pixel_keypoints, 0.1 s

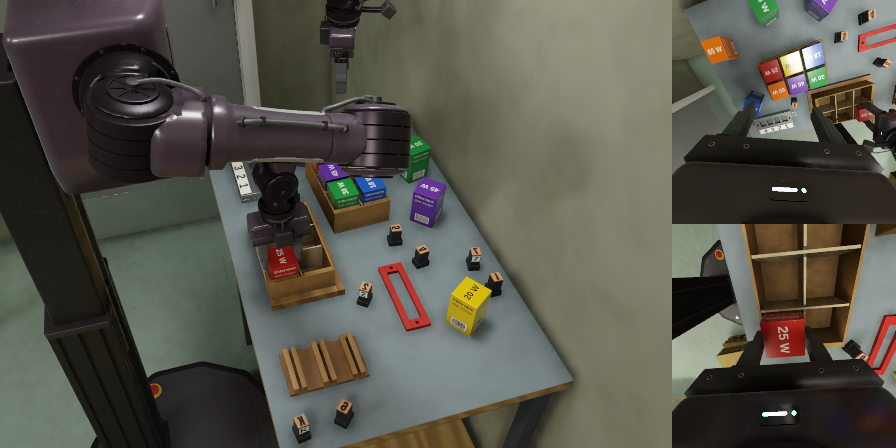R -108 68 1289, -1 71 70, 95 -21 22, 56. L 13 -308 1350, -1 71 70, -6 70 -71, 80. Base. Camera 1867, 1 -71 -71

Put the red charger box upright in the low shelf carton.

R441485500423557499466543501 L506197500504297500507259500 B500500500
